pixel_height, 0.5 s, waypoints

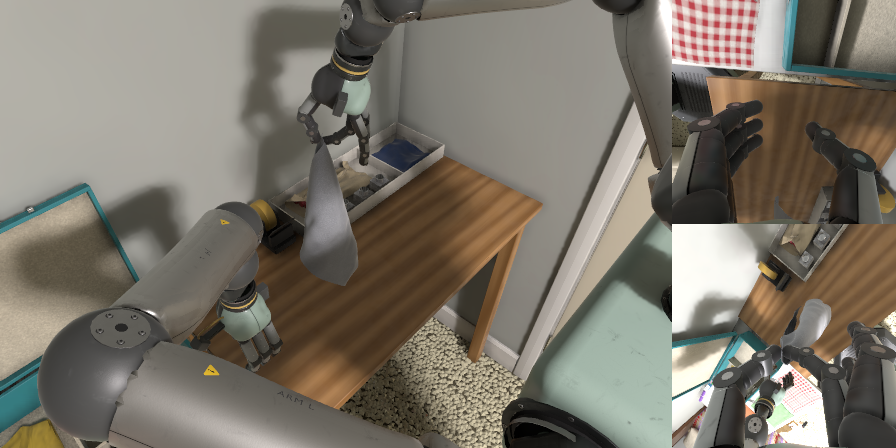R -35 471 708, -31 94 17, 95 32 -4, 0, tips 0 -11 144, 23 78 145, 0 6 144, -23 78 145. L -176 752 477, -6 100 5, -71 -8 70, 49, tips 0 34 145, 23 -33 147, 0 -32 147, -23 -33 147. Base. Camera 886, -2 69 72, 100 3 0

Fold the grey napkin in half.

R294147412505472498500t500508496i500500500m500490496r500500500 L247344135500500500501t500501500i500500500m500500500r500500500 B500500500
